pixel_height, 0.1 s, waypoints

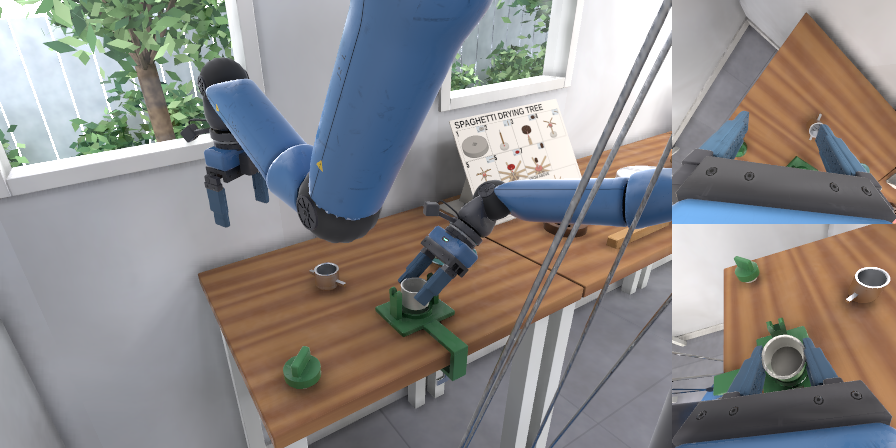R 117 473 682, -70 66 -27, -36 0 93, 52. L -193 301 725, -5 99 9, 55 -5 83, 94. Camera 532, -3 43 90, 100 7 0

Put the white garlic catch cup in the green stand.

R413294044500500500488 L242206231
